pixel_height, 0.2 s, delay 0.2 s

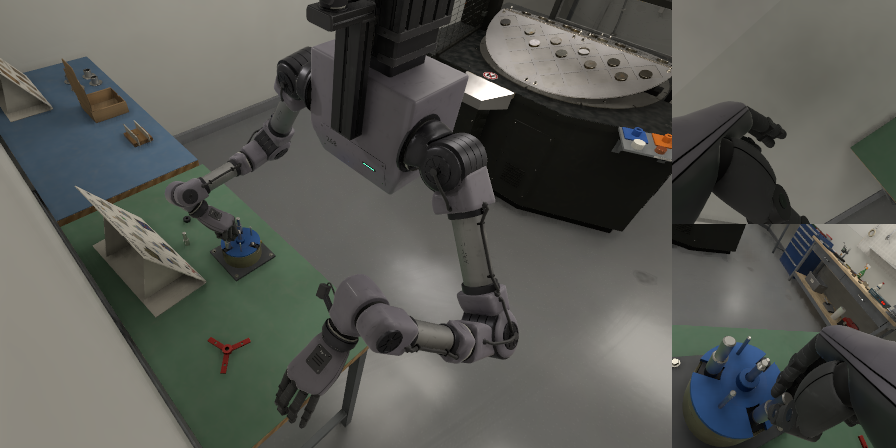R -311 1057 930, 3 100 0, 100 -3 -7, 7, tips 15 34 124, 21 55 125, 5 57 125, -11 40 63, -27 38 57. L -14 784 324, 0 100 0, 73 0 68, 96, tips 15 12 123, 26 -105 124, 5 -106 125, -16 -106 122, -40 -102 103. Base. Camera 1193, 4 72 69, 100 -5 0

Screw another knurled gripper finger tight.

R226235136501596500493t501510497i500495498m500495498r500501495l500500497 L306382410 B500500500
